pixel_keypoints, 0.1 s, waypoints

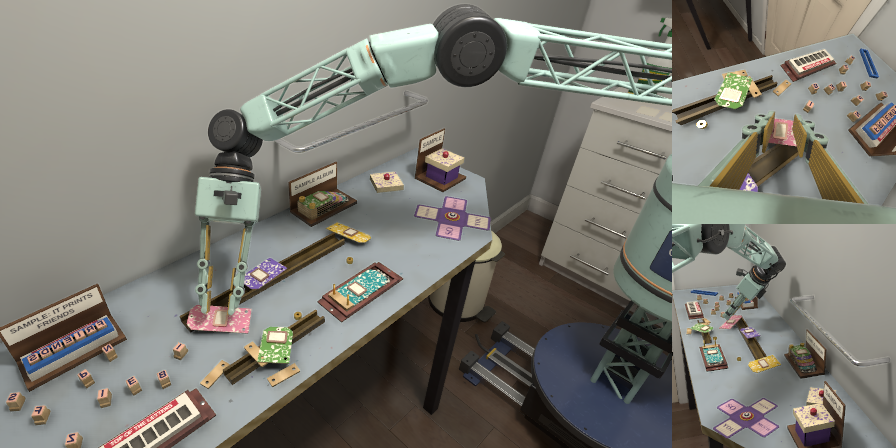R -233 154 907, -9 99 -6, -99 -9 -11, 37. Camera 726, 1 -81 -59

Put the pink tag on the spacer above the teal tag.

R390529506398618505370615505
